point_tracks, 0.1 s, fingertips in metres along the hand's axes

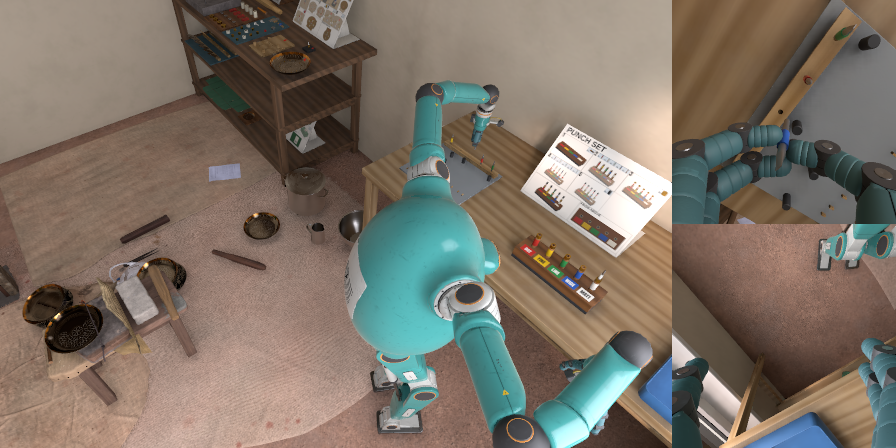R 571 399 1073, 0 66 75, -7 -75 66, 126, tips 0 -75 146, 12 74 147, -12 74 147. L 570 -333 1890, 2 62 78, -33 74 -58, 0, tips 0 10 130, 12 -10 132, -12 -1 127. Base. Camera 1306, 0 -66 -75
0: (603.2, 373.0, 0.983)
1: (594.4, 427.2, 1.025)
2: (567.7, 364.6, 1.121)
3 thumb: (0.000, -0.075, 0.146)
4 index: (0.012, 0.074, 0.147)
5 middle: (-0.012, 0.074, 0.147)
10: (480.9, 118.2, 1.796)
11: (473.8, 143.2, 1.884)
12: (474.5, 140.0, 1.896)
13 thumb: (0.000, 0.010, 0.130)
14 index: (0.012, -0.010, 0.132)
15 middle: (-0.012, -0.001, 0.127)
base: (0.000, 0.000, 0.000)

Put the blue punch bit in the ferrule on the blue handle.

0: (603.1, 373.2, 0.983)
1: (594.4, 427.4, 1.025)
2: (567.7, 364.8, 1.121)
10: (488.0, 119.9, 1.755)
11: (480.3, 145.4, 1.844)
12: (481.0, 142.2, 1.855)
13 thumb: (0.000, 0.002, 0.125)
14 index: (0.012, 0.001, 0.126)
